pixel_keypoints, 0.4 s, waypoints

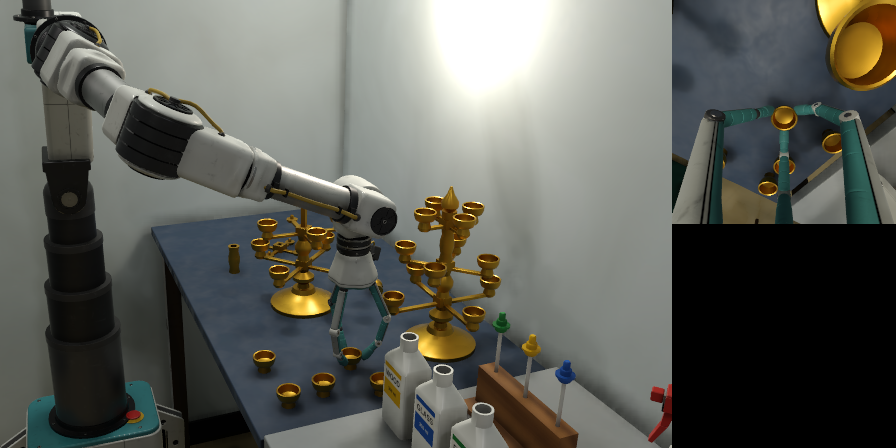R 26 235 1336, -2 94 35, 51 31 -80, 33, tips 0 -22 198, 20 12 198, -20 12 199. Base. Camera 719, 2 -94 -35

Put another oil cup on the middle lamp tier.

R516582493509666489519680497t500509498i489494496m511493496 B500500500
